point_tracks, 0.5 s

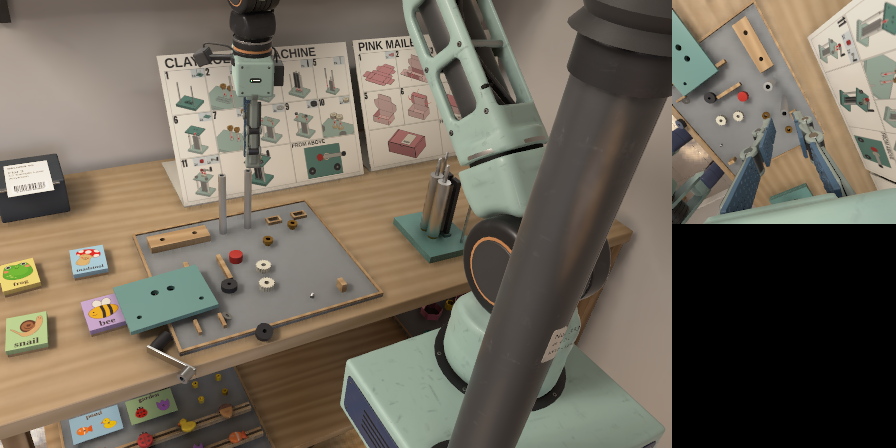R -152 -132 1076, -9 82 57, -22 -57 79, 30. Base. Camera 698, 9 -82 -57
0: (251.2, 86.8, 1.008)
1: (252.1, 156.6, 1.056)
2: (249.1, 143.4, 1.096)
base: (0.000, 0.000, 0.000)

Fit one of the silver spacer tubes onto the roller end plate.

0: (247.9, 90.8, 1.012)
1: (248.4, 160.2, 1.061)
2: (245.6, 146.7, 1.100)
